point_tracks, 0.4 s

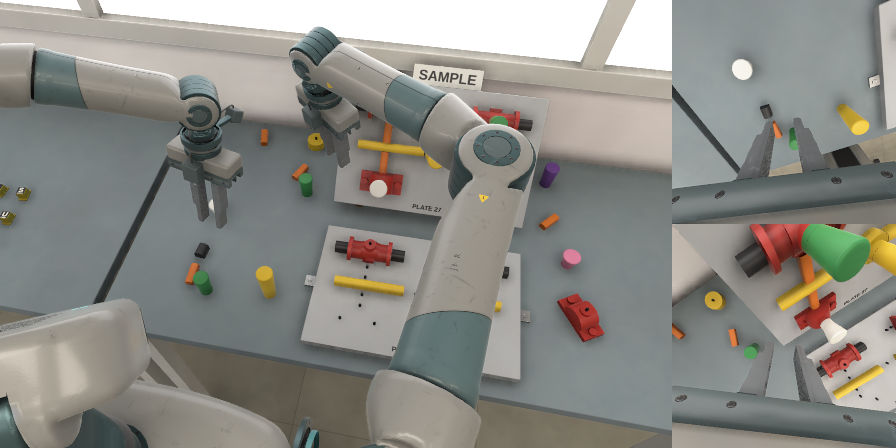R 3 -142 1060, 13 50 86, 61 64 -46, 31. L -243 -14 1028, -7 70 71, 90 34 -25, 31. Base. Camera 964, -2 -56 -83
0: (328.1, 113.2, 0.957)
1: (328.8, 145.9, 1.072)
2: (344.2, 160.7, 1.048)
10: (205.0, 168.6, 0.944)
11: (222.4, 220.4, 1.022)
12: (200.7, 211.6, 1.035)
base: (0.000, 0.000, 0.000)

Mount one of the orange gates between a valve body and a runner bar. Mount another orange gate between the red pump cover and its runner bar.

0: (287.9, 111.1, 1.033)
1: (293.2, 138.0, 1.151)
2: (310.9, 148.6, 1.132)
10: (175.2, 212.0, 0.975)
11: (197.6, 259.3, 1.051)
12: (173.8, 255.7, 1.057)
